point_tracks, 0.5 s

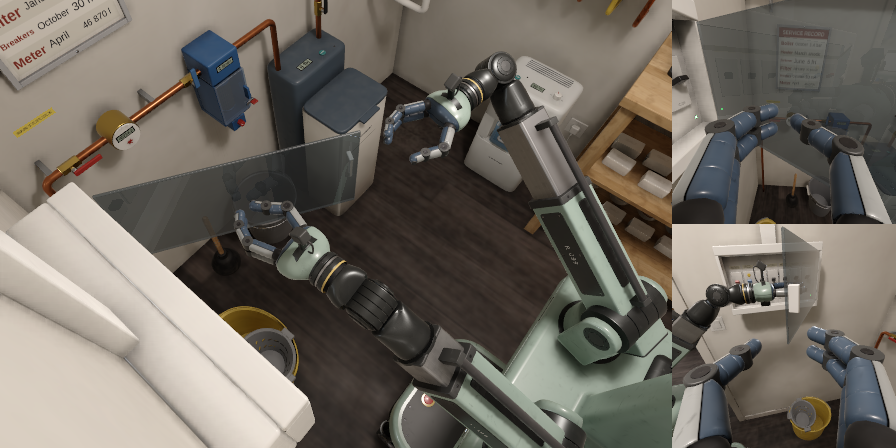R 123 -143 821, -76 62 -21, -65 -67 36, 50, tips 0 -34 145, 12 33 147, -12 33 147. L -139 -16 738, -78 -55 30, 62 -68 38, 12, tips 0 15 146, 12 -14 146, -12 -14 146. Camera 1951, 1 -48 -88
0: (449.0, 107.3, 0.847)
1: (416.3, 156.4, 0.809)
2: (389.3, 133.0, 0.834)
3: (0.000, -0.034, 0.145)
4: (0.012, 0.033, 0.147)
5: (-0.012, 0.033, 0.147)
10: (305.9, 255.4, 0.703)
11: (256.7, 206.8, 0.744)
12: (242.9, 220.3, 0.732)
13: (0.000, 0.015, 0.146)
14: (0.012, -0.014, 0.146)
15: (-0.012, -0.014, 0.146)

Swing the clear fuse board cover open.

0: (474.8, 98.9, 0.876)
1: (437.7, 143.2, 0.844)
2: (414.2, 119.2, 0.872)
4: (0.012, 0.033, 0.146)
5: (-0.012, 0.034, 0.146)
10: (302.9, 192.8, 0.756)
11: (240.1, 167.6, 0.780)
12: (232.6, 182.7, 0.765)
13: (0.000, 0.015, 0.145)
14: (0.012, -0.015, 0.146)
15: (-0.012, -0.015, 0.146)
